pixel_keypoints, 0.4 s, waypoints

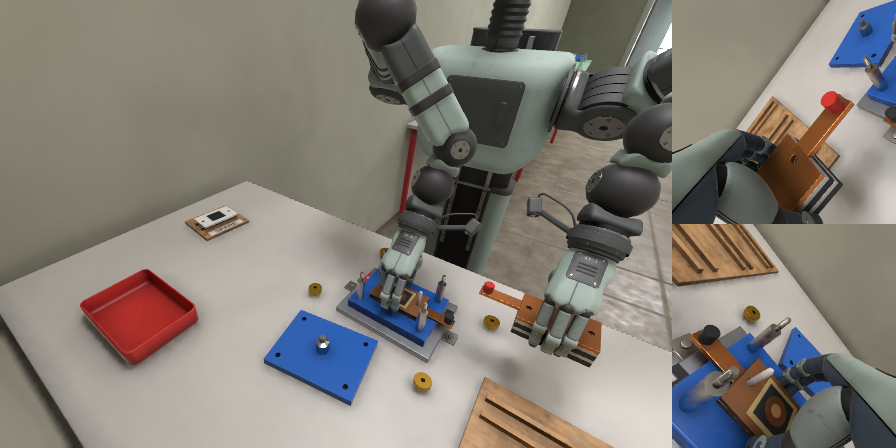R 115 126 578, -2 85 53, -59 41 -69, 52, tips 13 8 104, 20 72 105, 5 72 105, -8 34 53. L 286 141 444, -1 84 54, 62 -42 66, 50, tips 13 -7 104, 18 -70 105, 3 -70 105, -10 -70 102. Base. Camera 1239, 2 -84 -54

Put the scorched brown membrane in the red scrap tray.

R575502474571576470557602487t501512499i500493500m500493499r500500497 L742548500709633489702670509t500476496i500513498m500508498r499503500 B500500500
